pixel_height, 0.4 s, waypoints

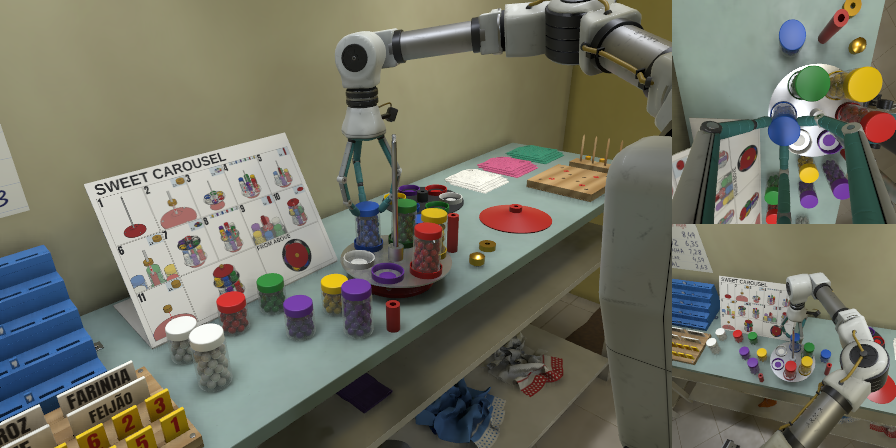R 38 388 943, 0 100 0, 23 0 -97, 43, tips 0 -27 199, 24 14 199, -25 15 199. Base. Camera 527, -3 41 91, 100 6 0

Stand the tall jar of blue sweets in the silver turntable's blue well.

R366207133500500500485t500517496i478489493m522487492 B500500500
